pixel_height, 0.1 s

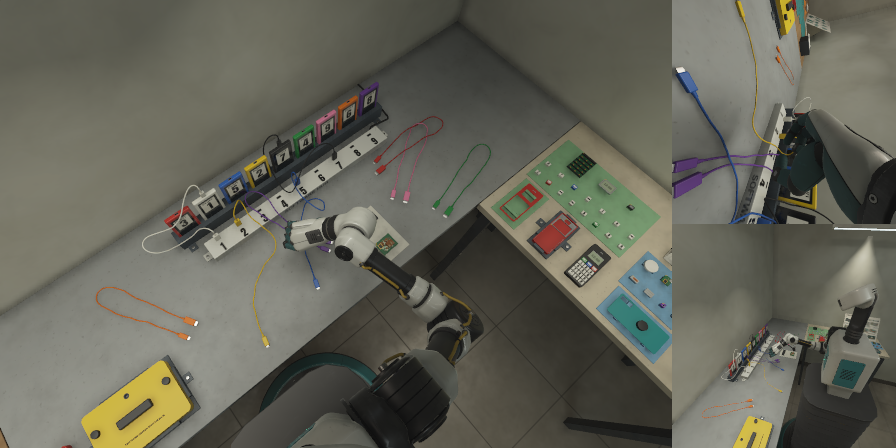R -100 1033 394, -38 75 54, -85 -7 -52, 7, tips 18 31 106, 18 62 108, 7 43 74, -10 40 66, -21 40 59. Base. Camera 1143, 1 93 38, 100 -1 0

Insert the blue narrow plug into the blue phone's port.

R296233108497500498500t500500500i500500500m500500500r500500500l500500500
